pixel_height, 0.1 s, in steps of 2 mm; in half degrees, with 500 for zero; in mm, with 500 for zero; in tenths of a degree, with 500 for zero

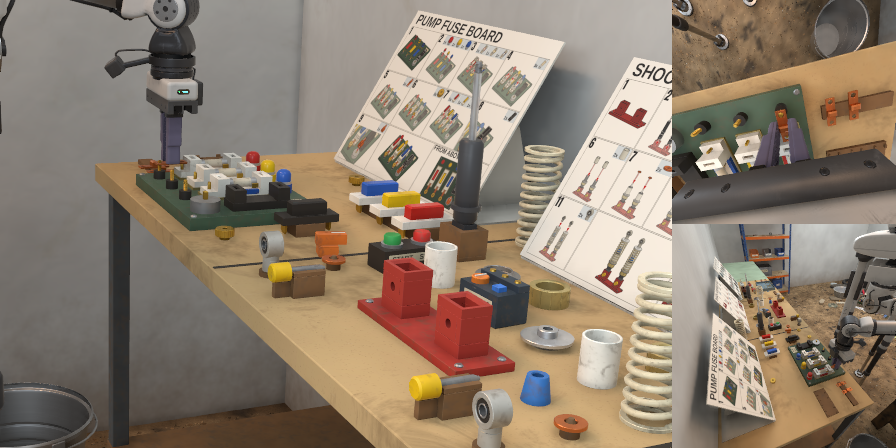R -232 384 1677, 0 100 1, -43 -1 90, 13. Base. Camera 1208, 2 28 96, 100 -6 0

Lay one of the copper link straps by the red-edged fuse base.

R170158409500500500487
